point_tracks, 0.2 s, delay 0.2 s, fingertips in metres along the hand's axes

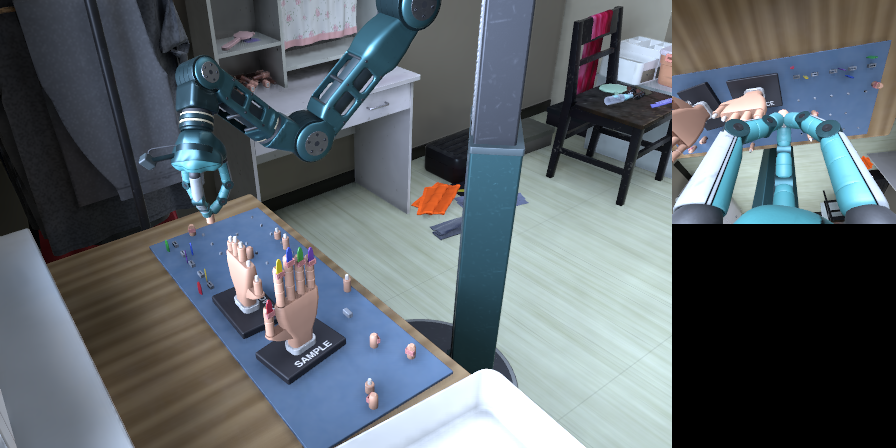R -243 -31 1131, 3 85 53, 6 -53 84, 3, tips 0 -9 152, 8 4 153, -10 6 152. Base. Camera 783, -4 -85 -53
0: (197.3, 149.2, 1.067)
1: (205.5, 209.9, 1.122)
2: (208.4, 203.8, 1.141)
3 thumb: (0.000, -0.009, 0.152)
4 index: (0.008, 0.004, 0.153)
5 middle: (-0.010, 0.006, 0.152)
base: (0.000, 0.000, 0.000)

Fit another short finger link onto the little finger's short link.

0: (215.6, 156.5, 1.042)
1: (224.6, 217.8, 1.097)
2: (225.5, 212.3, 1.114)
3 thumb: (0.000, -0.001, 0.148)
4 index: (-0.003, -0.002, 0.147)
5 middle: (0.000, -0.001, 0.146)
